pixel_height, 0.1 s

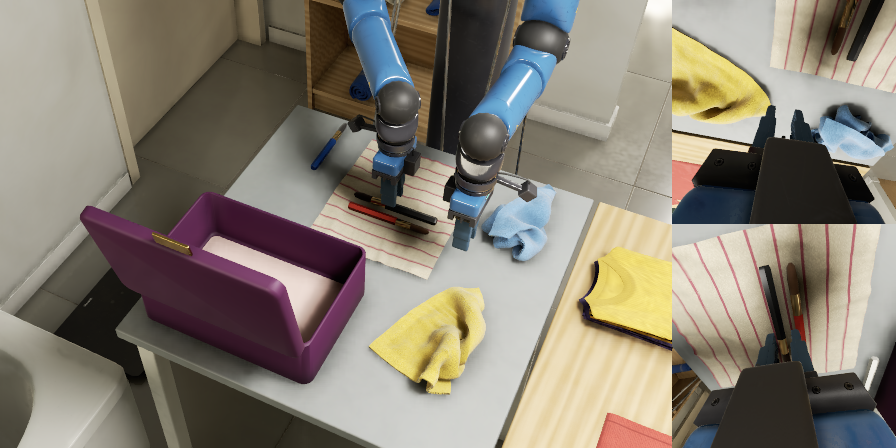R 104 1175 1150, 0 100 -2, -45 -1 -89, 22. L 221 1121 994, -3 100 -5, 45 6 89, 25. Base. Camera 1225, 0 74 67, 100 0 0

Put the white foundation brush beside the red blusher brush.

R374190068497501502500 L463235104 B500500500
